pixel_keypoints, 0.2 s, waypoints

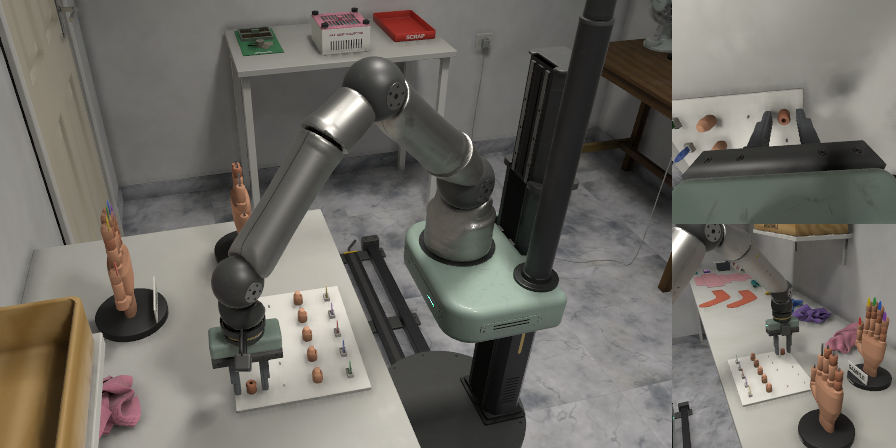R -142 268 1038, 1 82 57, -98 13 -17, 34. Camera 841, 0 -82 -58

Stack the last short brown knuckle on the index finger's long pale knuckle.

R408660500421735497409738503
